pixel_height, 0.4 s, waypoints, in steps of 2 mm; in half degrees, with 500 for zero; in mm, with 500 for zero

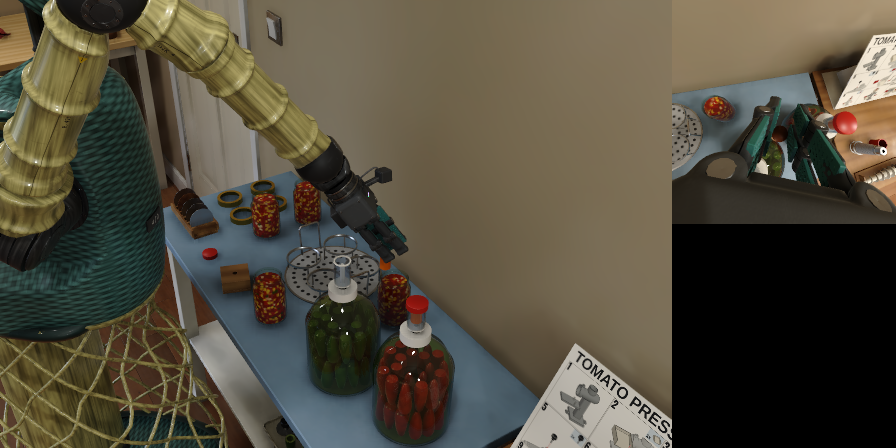R 92 800 1124, 57 82 2, 3 1 -100, 20. Camera 1911, -1 56 83, 100 2 0

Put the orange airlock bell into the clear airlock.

R350229567500484498480
